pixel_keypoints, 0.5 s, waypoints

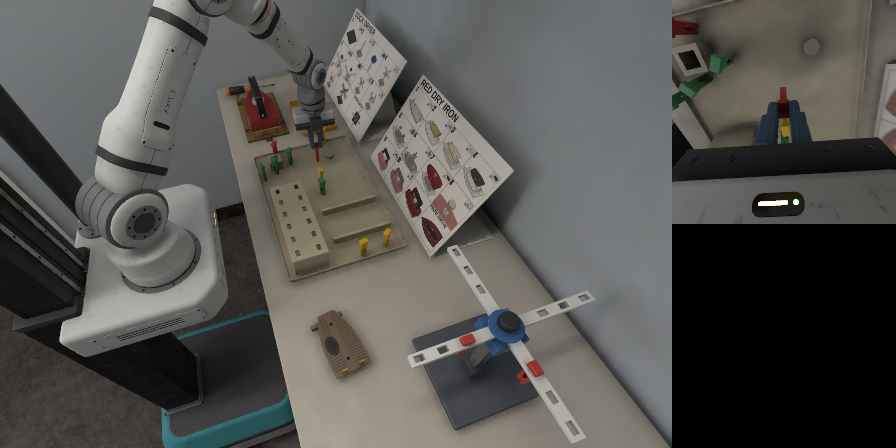R -59 -241 1083, 3 62 78, 98 -19 11, 13. Base. Camera 811, -4 -62 -78

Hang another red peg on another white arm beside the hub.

R506309291503375310511374310 B500500500
